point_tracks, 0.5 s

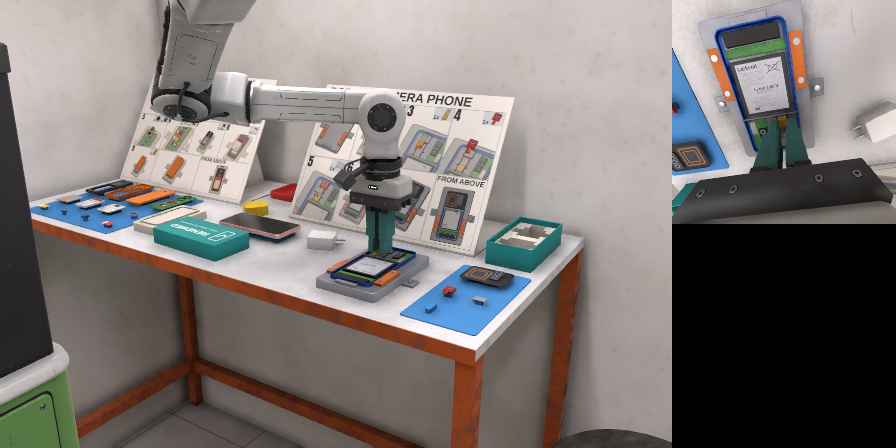R 76 35 1124, 1 95 32, -83 -17 54, 11. Base. Camera 432, -1 -95 -32
0: (380.0, 175.5, 1.085)
1: (387.3, 245.3, 1.115)
2: (371.6, 241.9, 1.132)
base: (0.000, 0.000, 0.000)

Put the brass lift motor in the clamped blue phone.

0: (380.3, 179.3, 1.087)
1: (384.7, 248.2, 1.120)
2: (374.6, 246.0, 1.131)
